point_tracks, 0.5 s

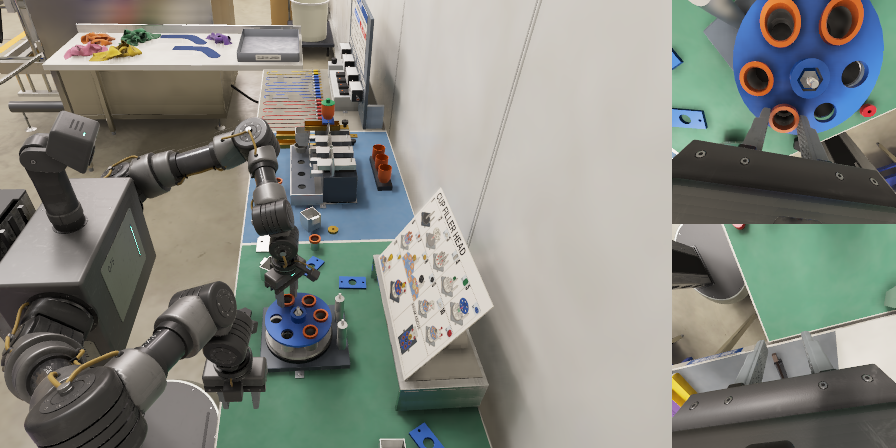R -189 353 900, -3 77 63, 100 1 4, 48. L -134 203 1243, -3 77 64, -65 47 -60, 38. Base. Camera 1869, 3 -77 -64
0: (233.5, 366.0, 0.824)
1: (222.9, 400.6, 0.899)
2: (257.4, 400.3, 0.901)
10: (284.6, 265.7, 1.167)
11: (278.6, 302.8, 1.225)
12: (293.7, 290.9, 1.260)
base: (0.000, 0.000, 0.000)

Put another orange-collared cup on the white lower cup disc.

0: (233.6, 366.0, 0.824)
1: (223.0, 400.6, 0.899)
2: (257.5, 400.3, 0.902)
10: (284.8, 268.3, 1.173)
11: (280.2, 304.1, 1.235)
12: (292.6, 294.2, 1.264)
